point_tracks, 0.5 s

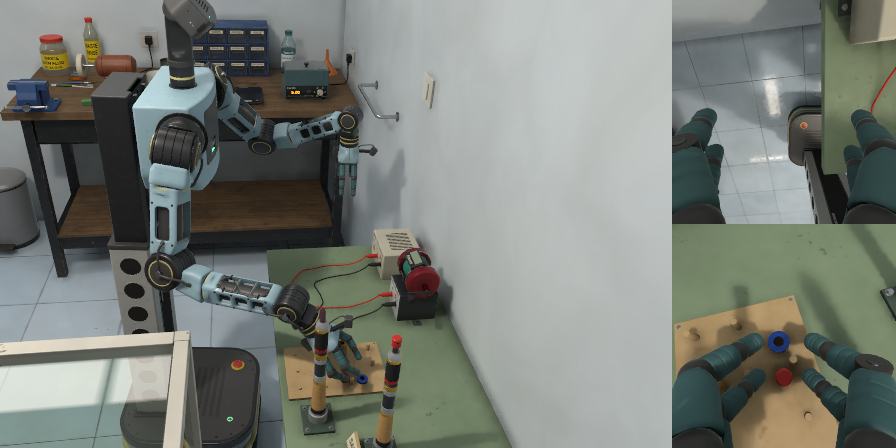R 34 336 1404, 60 72 36, -10 51 -85, 34, tips 19 -25 131, 19 25 131, -19 25 131, -19 -25 131. L 34 -135 1922, -5 85 52, 4 52 -85, 112, tips 19 66 131, 19 -66 131, -19 -66 131, -19 66 131. Base. Camera 1810, 5 -85 -52
0: (318.3, 332.1, 1.361)
1: (350.2, 356.9, 1.427)
2: (348.3, 373.3, 1.381)
3: (0.019, -0.025, 0.131)
4: (0.019, 0.025, 0.131)
5: (-0.019, 0.025, 0.131)
6: (-0.019, -0.025, 0.131)
10: (347.7, 147.3, 1.860)
11: (346.5, 191.1, 1.866)
12: (344.4, 172.3, 1.979)
13: (0.019, 0.066, 0.131)
14: (0.019, -0.066, 0.131)
15: (-0.019, -0.066, 0.131)
16: (-0.019, 0.066, 0.131)
base: (0.000, 0.000, 0.000)

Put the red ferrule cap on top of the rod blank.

0: (318.0, 339.2, 1.373)
1: (349.6, 363.8, 1.438)
2: (347.7, 379.8, 1.393)
3: (0.019, -0.022, 0.131)
4: (0.019, 0.023, 0.131)
5: (-0.019, 0.022, 0.131)
6: (-0.019, -0.022, 0.131)
10: (347.7, 147.4, 1.860)
11: (346.5, 191.1, 1.866)
12: (344.4, 172.3, 1.978)
